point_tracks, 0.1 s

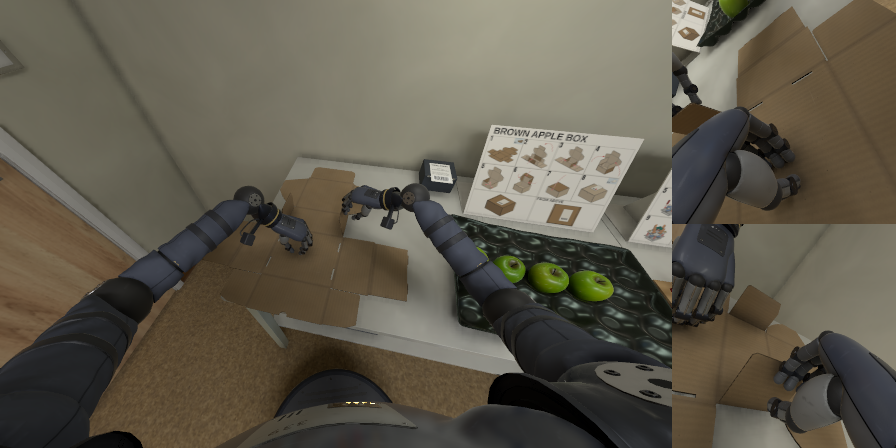R 48 -33 728, -32 45 83, -79 -62 4, 15, tips 15 32 124, 21 62 125, 4 62 125, -13 63 122, -28 65 109. L -123 83 705, -4 64 77, -100 -6 0, 13, tips 15 -31 124, 21 -59 124, 4 -60 125, -12 -63 121, -28 -65 109. Camera 609, 0 -64 -77
0: (365.7, 191.8, 0.628)
1: (354.1, 216.2, 0.727)
2: (345.5, 209.6, 0.729)
3: (0.015, 0.032, 0.124)
4: (0.021, 0.062, 0.125)
5: (0.004, 0.062, 0.125)
6: (-0.013, 0.063, 0.122)
7: (-0.028, 0.065, 0.109)
10: (291.9, 225.2, 0.612)
11: (290.7, 249.0, 0.705)
12: (301.3, 249.6, 0.705)
13: (0.015, -0.031, 0.124)
14: (0.021, -0.059, 0.124)
15: (0.004, -0.060, 0.125)
16: (-0.012, -0.063, 0.121)
17: (-0.028, -0.065, 0.109)

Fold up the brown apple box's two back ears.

0: (352.8, 188.9, 0.632)
1: (343.0, 213.6, 0.731)
2: (334.5, 206.9, 0.732)
3: (0.015, 0.032, 0.125)
10: (291.6, 227.1, 0.618)
11: (289.7, 250.4, 0.710)
12: (301.3, 251.1, 0.710)
13: (0.015, -0.030, 0.125)
14: (0.021, -0.064, 0.125)
15: (0.004, -0.062, 0.125)
17: (-0.028, -0.064, 0.109)
